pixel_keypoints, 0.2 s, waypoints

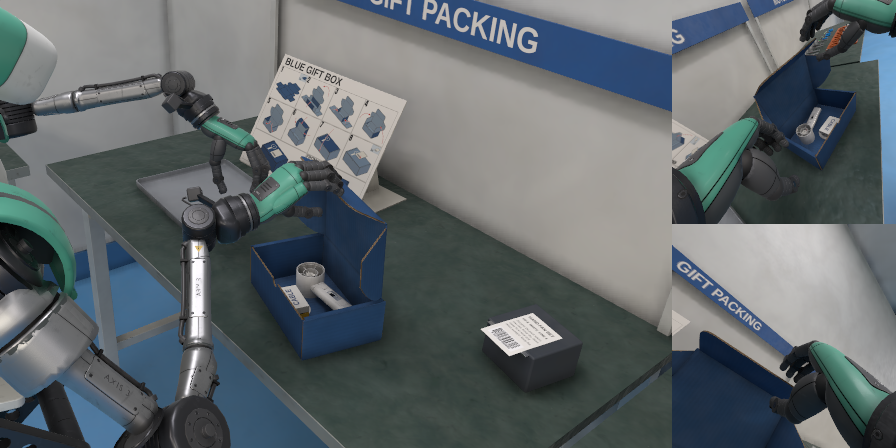R -22 -45 1187, 73 22 65, 46 -86 -22, 41, tips 15 20 124, 21 78 124, 4 74 125, -12 71 122, -28 73 110. L -186 -71 1378, 4 96 26, -99 1 12, 45, tips 15 -17 124, 21 -77 126, 4 -78 125, -13 -78 122, -27 -80 109. Base. Camera 817, 6 -87 -49

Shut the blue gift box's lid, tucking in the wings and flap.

R439404486478476488500425494t500496500i500500501m500504500r499507500l501507499 L405343511393438506429436505t500501500i500500500m500500500r500499500l500500500 B500501500
